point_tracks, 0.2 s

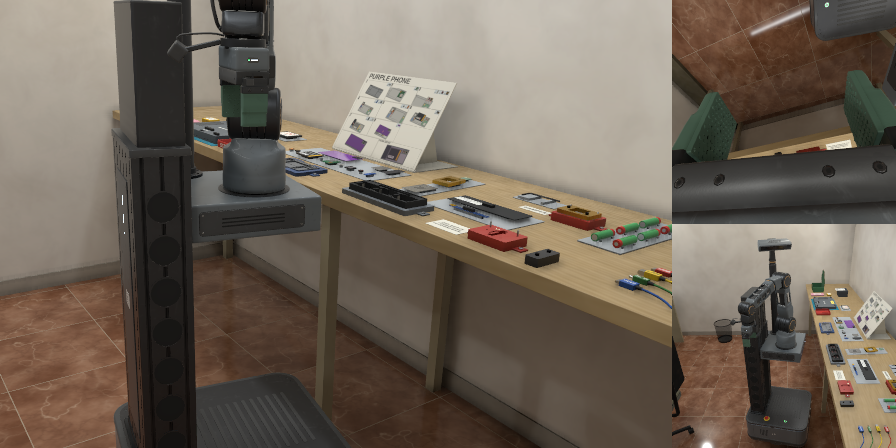R -148 -176 1043, -4 96 29, -43 -28 86, 94. Base. Camera 422, 4 -96 -29
0: (242.3, 34.8, 1.008)
1: (253.6, 118.2, 0.994)
2: (231.8, 108.2, 1.092)
base: (0.000, 0.000, 0.000)

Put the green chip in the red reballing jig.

0: (242.5, 34.1, 1.008)
1: (253.8, 117.5, 0.994)
2: (232.0, 107.7, 1.092)
base: (0.029, 0.001, 0.112)
